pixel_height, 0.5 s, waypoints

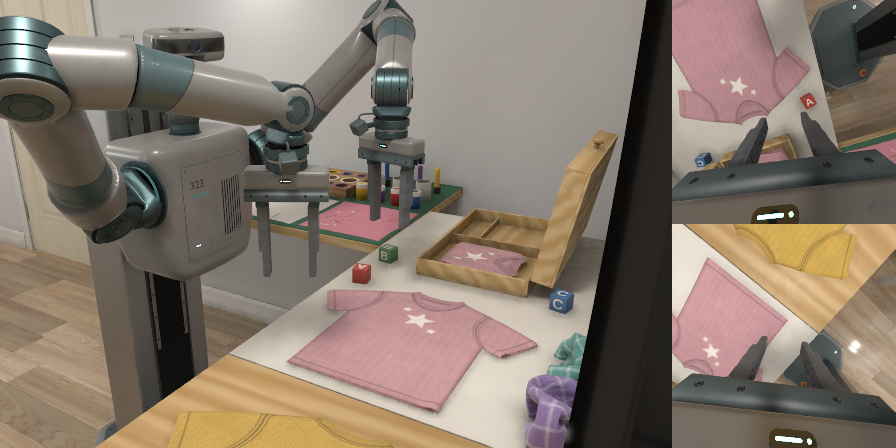R -78 385 875, 0 100 0, -100 0 3, 62. L 104 387 1125, 0 100 0, -74 0 67, 62. Base. Camera 549, 0 33 94, 100 1 0

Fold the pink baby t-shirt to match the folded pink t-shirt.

R297308096499541500482 L352250097500446500482
